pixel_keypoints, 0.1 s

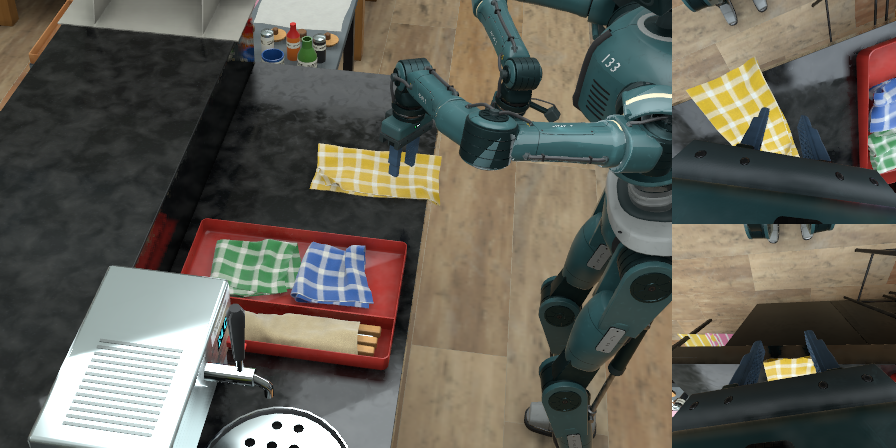R 329 -149 2074, -14 67 73, 1 73 -68, 57. L 133 -119 2009, -6 77 64, -66 45 -60, 41. Base. Camera 1359, 1 -74 -67

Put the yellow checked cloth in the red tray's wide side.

R672326503649367503656407505 L579336501557418500578403500
